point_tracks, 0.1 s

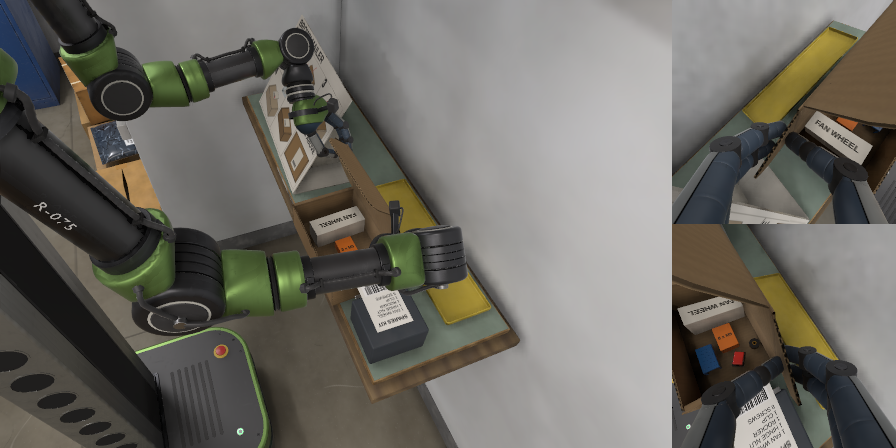R 125 43 861, 22 -3 97, 97 -10 -23, 0, tips 0 -7 144, 12 5 146, -12 8 147. L 15 -167 1013, 61 60 51, -48 80 -37, 3, tips 0 10 145, 12 -6 146, -12 -15 147. Base. Camera 885, 2 -63 -77
0: (393.9, 251.1, 0.744)
1: (394.6, 245.7, 0.863)
2: (405.0, 244.7, 0.858)
3: (0.000, -0.007, 0.144)
4: (0.012, 0.005, 0.146)
5: (-0.012, 0.008, 0.147)
10: (307.3, 110.5, 0.951)
11: (339.1, 153.1, 1.008)
12: (343.9, 145.6, 1.017)
13: (0.000, 0.010, 0.145)
14: (0.012, -0.006, 0.146)
15: (-0.012, -0.015, 0.147)
base: (0.000, 0.000, 0.000)

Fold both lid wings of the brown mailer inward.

0: (376.0, 251.0, 0.754)
1: (389.1, 244.6, 0.869)
2: (399.1, 246.3, 0.862)
3: (0.000, 0.017, 0.128)
4: (0.012, -0.016, 0.135)
5: (-0.012, -0.017, 0.133)
10: (302.6, 118.0, 0.942)
11: (338.7, 155.4, 1.004)
12: (341.0, 148.5, 1.014)
13: (0.000, -0.008, 0.136)
14: (0.012, 0.006, 0.139)
15: (-0.012, 0.002, 0.140)
